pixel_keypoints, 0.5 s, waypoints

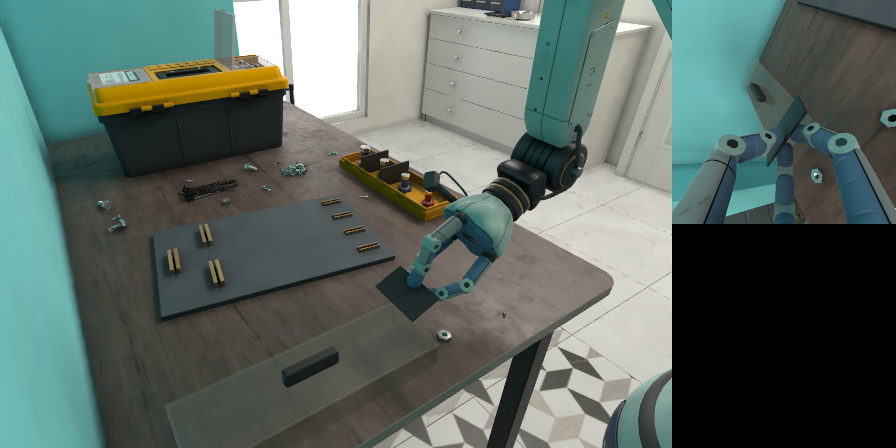R 109 76 577, -74 66 -14, 42 61 67, 9, tips 0 -8 146, 12 8 146, -11 8 147. Base. Camera 453, -1 -85 -53

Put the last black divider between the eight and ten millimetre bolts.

R636452435581566494590572485t500503498i500497500m501497498 B500500500
